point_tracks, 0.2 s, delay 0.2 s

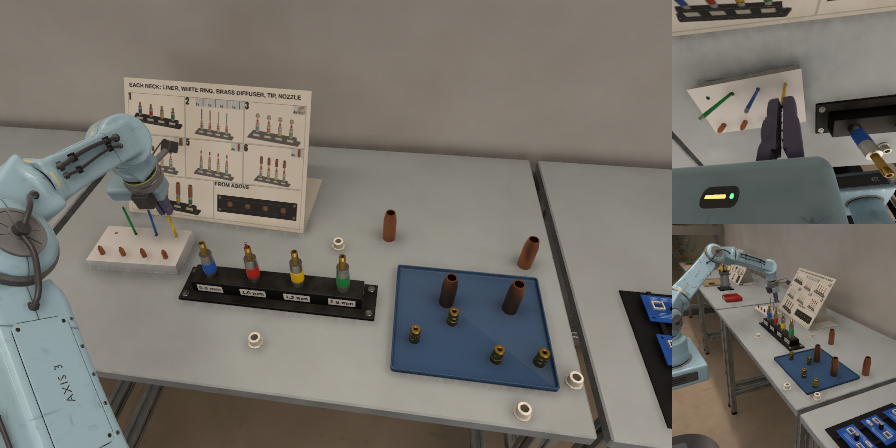R -342 -31 915, 8 53 84, 99 1 -10, 3. Base. Camera 717, -3 -71 -70
0: (137.8, 169.6, 0.814)
1: (159.0, 207.4, 0.916)
2: (170.1, 207.5, 0.914)
base: (0.000, 0.000, 0.000)

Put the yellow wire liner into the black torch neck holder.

0: (137.3, 151.3, 0.778)
1: (160.0, 192.7, 0.880)
2: (169.9, 192.8, 0.878)
